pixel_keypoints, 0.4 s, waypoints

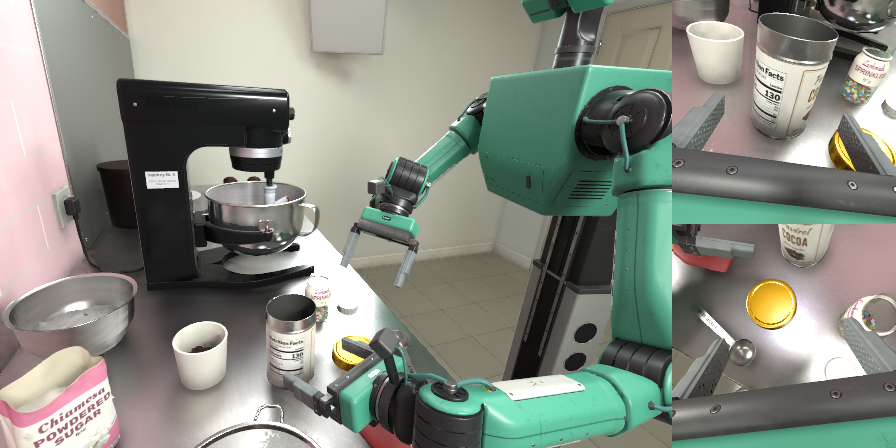R 70 93 672, -38 91 -16, -83 -26 49, 110. L -22 214 525, -70 -6 72, 71 -20 68, 110. Camera 454, 5 -94 -33

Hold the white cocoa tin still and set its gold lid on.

R551557438555668446503620482 L542756516510680512450739514
